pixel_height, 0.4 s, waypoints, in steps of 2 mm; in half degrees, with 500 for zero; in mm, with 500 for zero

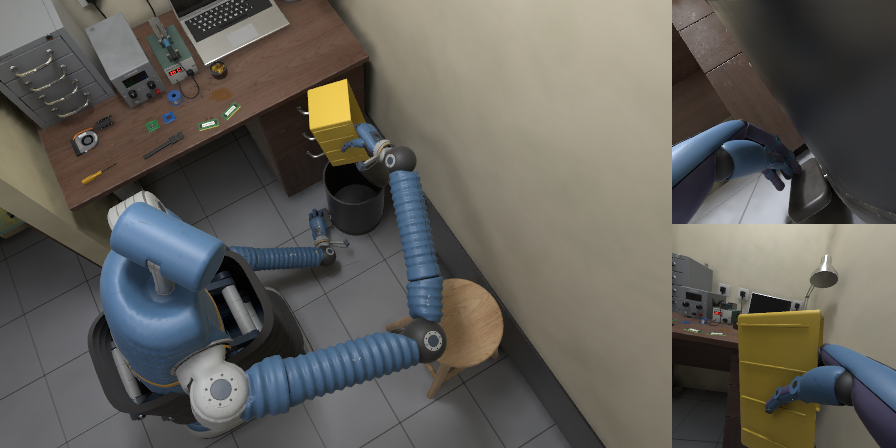R -61 1377 791, -63 76 16, -16 -33 93, 0, tips 14 34 145, 22 50 144, 5 46 141, -11 42 136. L -201 2109 856, -6 74 67, 33 65 -69, 0, tips 15 -50 141, 23 -46 142, 5 -50 143, -11 -42 137. Camera 2155, -6 93 36, 100 6 0

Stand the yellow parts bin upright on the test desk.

R342135413507500466500t496528494i497482492m500497499r501496498 L319214034500500500500t500512501i501500501m500503500r500497500
